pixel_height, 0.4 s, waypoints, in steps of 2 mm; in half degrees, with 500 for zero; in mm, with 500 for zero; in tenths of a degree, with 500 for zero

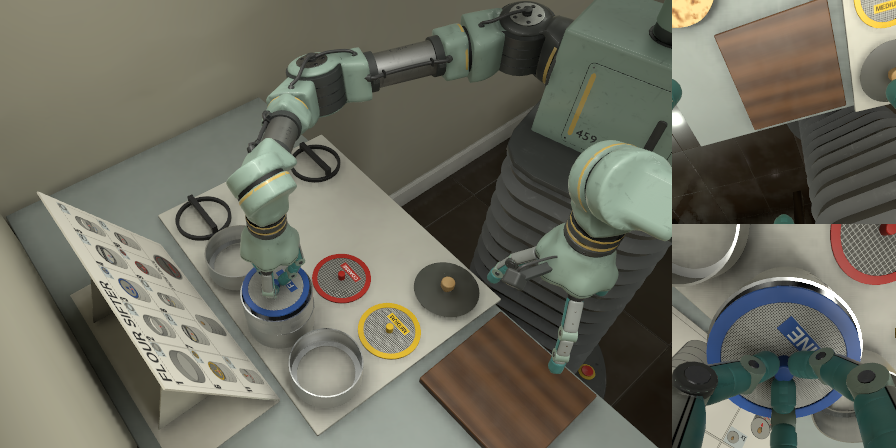R -98 807 540, 0 100 0, 82 0 -58, 8, tips 0 -12 146, 11 6 146, -10 6 146. L 289 655 400, 0 100 0, -79 0 62, 142, tips 0 82 147, 71 -41 147, -71 -41 147. Base. Camera 1795, 0 77 64, 100 -1 0

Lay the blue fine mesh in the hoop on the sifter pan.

R275286487500500500492t500511494i484493491m515492491 L550306570500500500500 B500500500
